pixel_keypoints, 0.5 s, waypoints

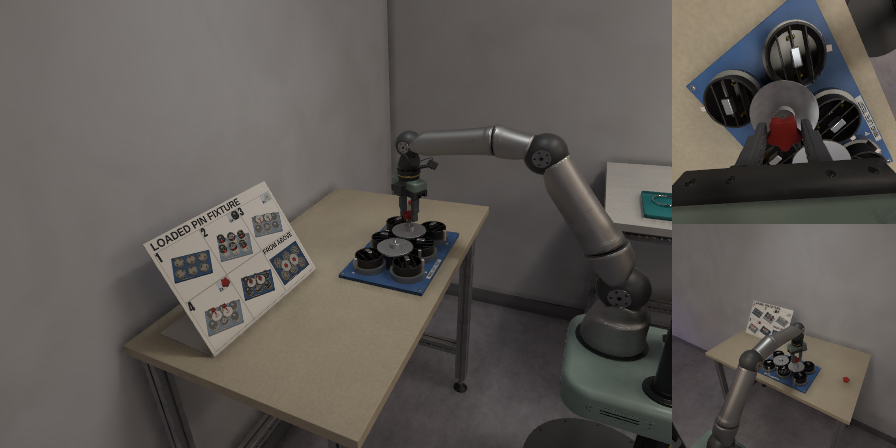R 224 -27 1382, 7 90 43, 53 33 -78, 40. Base. Camera 699, -8 -90 -43

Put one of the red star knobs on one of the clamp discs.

R571432501566483498577491504 B500500500
